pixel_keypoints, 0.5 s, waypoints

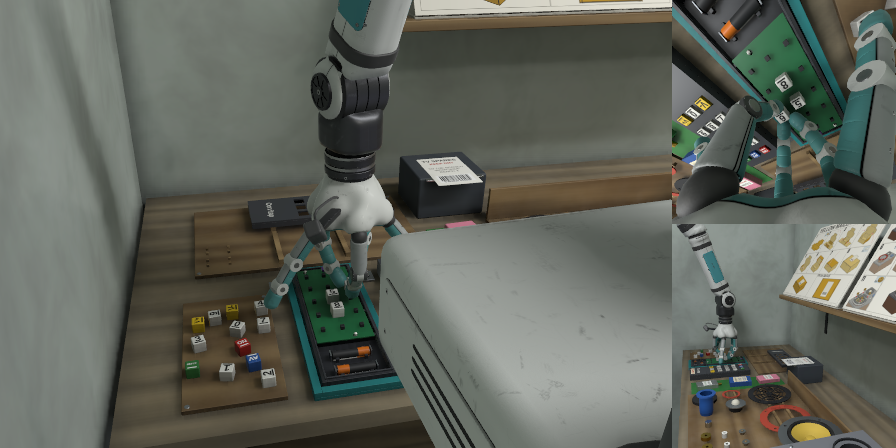R 17 73 787, 0 89 45, -21 -44 87, 14, tips 0 -15 147, 104 -34 137, 8 12 147, -9 13 146, -107 -35 134. Base. Camera 1289, 0 -89 -46

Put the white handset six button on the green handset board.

R511465506513597513509585497t500505498i500500500m498496499r500498499l500500500 B500500500
